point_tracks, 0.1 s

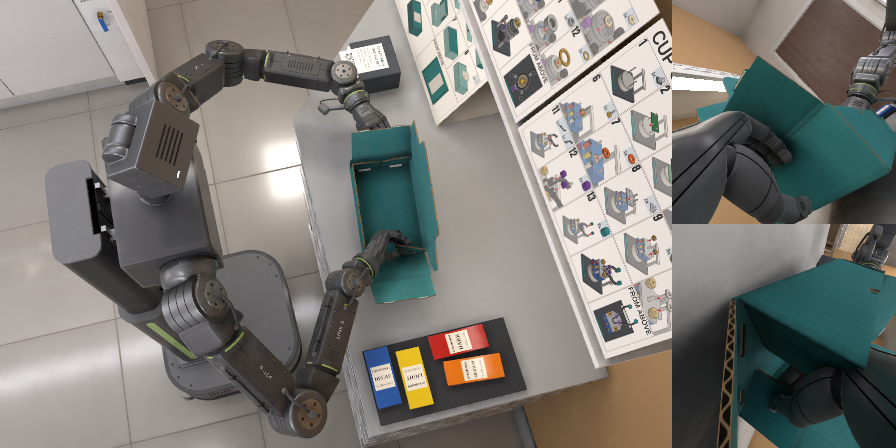R 158 55 1572, 88 5 47, -12 -94 33, 0, tips 13 34 104, 17 45 105, 4 42 104, -10 40 100, -23 41 92. L 98 -175 1596, 36 87 34, -28 -25 93, 39, tips 13 -11 104, 16 -59 104, 3 -65 105, -11 -68 102, -23 -70 92. Base. Camera 1534, -1 -35 -94
0: (358.0, 244.1, 1.515)
1: (402.3, 250.1, 1.568)
2: (401.0, 242.1, 1.575)
3: (0.013, 0.034, 0.104)
4: (0.017, 0.045, 0.105)
5: (0.004, 0.042, 0.104)
6: (-0.010, 0.040, 0.100)
7: (-0.023, 0.041, 0.092)
10: (358.2, 104.3, 1.555)
11: (371.6, 148.6, 1.624)
12: (379.9, 152.2, 1.569)
13: (0.013, -0.011, 0.104)
14: (0.016, -0.059, 0.104)
15: (0.003, -0.065, 0.105)
16: (-0.011, -0.068, 0.102)
17: (-0.023, -0.070, 0.092)
base: (0.000, 0.000, 0.000)

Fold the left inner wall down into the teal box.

0: (357.3, 243.0, 1.525)
1: (401.4, 250.2, 1.577)
2: (400.3, 242.1, 1.584)
3: (0.019, 0.069, 0.082)
4: (0.016, 0.026, 0.094)
5: (0.004, 0.033, 0.099)
7: (-0.023, 0.042, 0.092)
10: (359.3, 107.9, 1.555)
11: (371.6, 151.5, 1.629)
12: (381.2, 156.3, 1.566)
14: (0.019, -0.074, 0.105)
15: (0.004, -0.071, 0.106)
17: (-0.023, -0.070, 0.091)
